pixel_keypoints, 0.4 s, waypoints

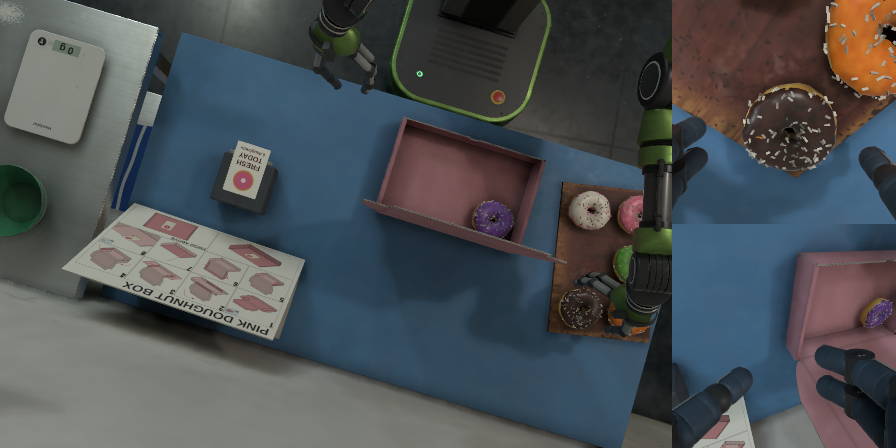R 29 -277 1155, 27 51 81, 93 9 -37, 43, tips 0 -30 145, 12 29 147, -12 29 146. L 572 177 1291, -18 12 98, 46 89 -2, 105, tips 0 62 146, 12 -61 147, -12 -61 147. Base. Camera 1377, 0 -3 -100

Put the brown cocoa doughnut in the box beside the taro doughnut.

R497217500498287501531287499t500500500i500500500m500500500 L795625500772664500744584501t500500500i500500500m500500500 B500500500
